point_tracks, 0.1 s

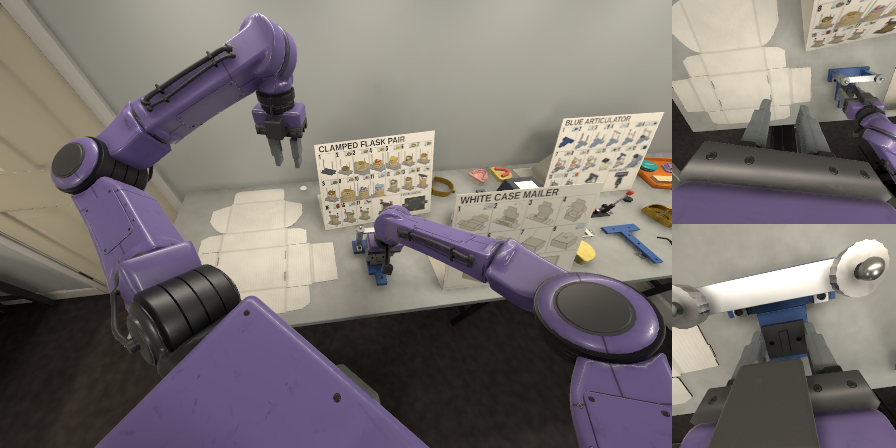R 135 99 719, -1 48 88, 100 -7 6, 53. L -112 -152 528, 0 62 79, 99 13 -10, 35. Base. Head 37 52. Camera 673, 0 -62 -79
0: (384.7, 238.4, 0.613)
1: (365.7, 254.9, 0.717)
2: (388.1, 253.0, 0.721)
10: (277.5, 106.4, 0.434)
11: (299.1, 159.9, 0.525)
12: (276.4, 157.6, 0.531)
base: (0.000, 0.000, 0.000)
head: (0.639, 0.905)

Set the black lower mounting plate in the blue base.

0: (384.2, 239.8, 0.619)
1: (367.0, 255.8, 0.723)
2: (386.1, 254.2, 0.726)
10: (277.4, 106.4, 0.434)
11: (299.0, 159.9, 0.525)
12: (276.4, 157.6, 0.531)
base: (0.000, 0.000, 0.001)
